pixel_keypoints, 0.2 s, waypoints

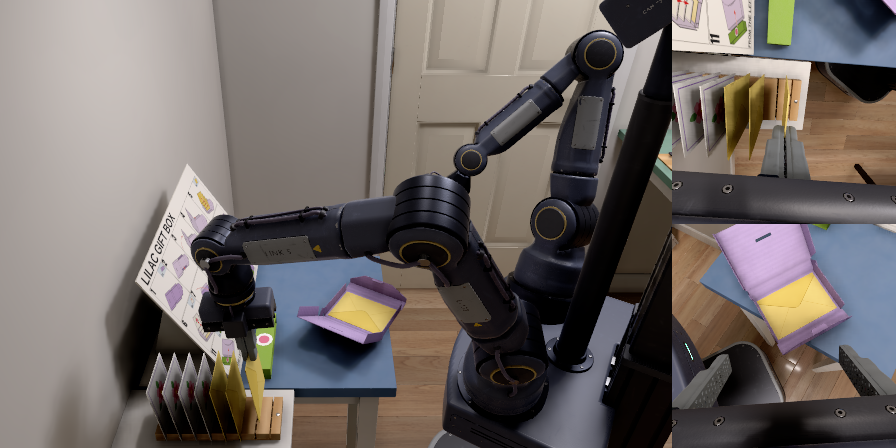R 180 57 1242, -47 86 19, -59 -46 67, 110. L -144 213 944, 10 82 56, 100 -8 -5, 0. Base. Camera 880, 1 -83 -56

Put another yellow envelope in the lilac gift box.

R608466501 L411555517438637510426639513 B500500500
